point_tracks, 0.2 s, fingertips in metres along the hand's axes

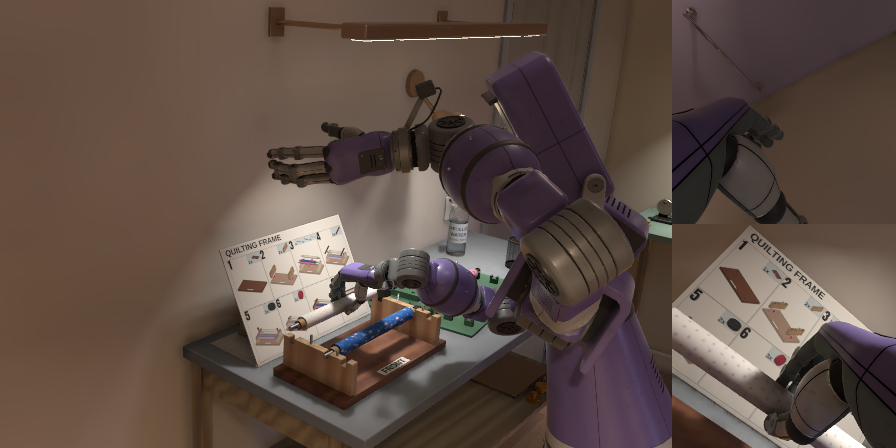R 14 183 1679, -34 76 56, -70 -60 38, 25, tips 15 26 124, 21 66 126, 4 66 126, -12 65 122. L -50 -122 1088, -76 -22 61, 64 -46 62, 96, tips 15 12 123, 21 -106 124, 4 -106 125, -13 -107 122. Base. Camera 805, 4 -95 -30
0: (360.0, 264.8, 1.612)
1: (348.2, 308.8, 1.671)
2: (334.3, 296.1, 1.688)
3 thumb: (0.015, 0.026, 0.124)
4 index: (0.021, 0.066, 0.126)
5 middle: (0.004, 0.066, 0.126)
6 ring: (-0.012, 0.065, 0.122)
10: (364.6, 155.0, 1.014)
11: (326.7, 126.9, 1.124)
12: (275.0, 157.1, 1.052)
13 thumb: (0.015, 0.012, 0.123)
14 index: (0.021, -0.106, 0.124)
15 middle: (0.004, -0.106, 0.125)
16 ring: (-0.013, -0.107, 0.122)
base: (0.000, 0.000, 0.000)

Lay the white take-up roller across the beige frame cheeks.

0: (359.9, 266.9, 1.614)
1: (345.8, 308.7, 1.675)
2: (336.5, 300.2, 1.687)
3 thumb: (0.015, 0.042, 0.120)
4 index: (0.020, 0.057, 0.123)
5 middle: (0.004, 0.062, 0.124)
6 ring: (-0.013, 0.063, 0.121)
10: (364.8, 154.9, 1.014)
11: (326.8, 126.8, 1.123)
12: (275.1, 157.0, 1.051)
